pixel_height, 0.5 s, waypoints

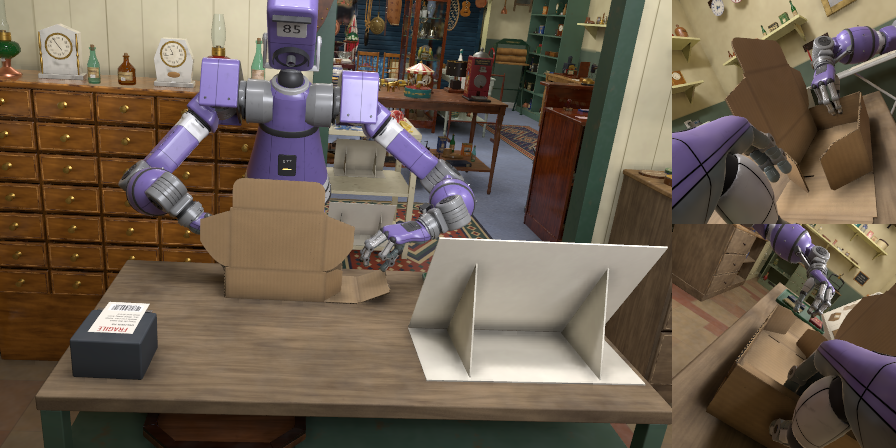R -210 583 1312, 19 98 -1, 98 -19 -1, 5, tips 16 40 123, 24 59 125, 6 60 124, -10 43 56. L 131 560 1325, -49 87 -6, 73 45 51, 52, tips 15 -13 124, 24 -81 125, 6 -80 125, -10 -41 66. Base. Camera 630, 2 33 94, 100 -7 0

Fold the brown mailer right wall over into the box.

R228268036502500501495t501513495i499494498m499494498r500500500 L366264066518459501501t500500500i500500500m500500500r500500500 B500500500
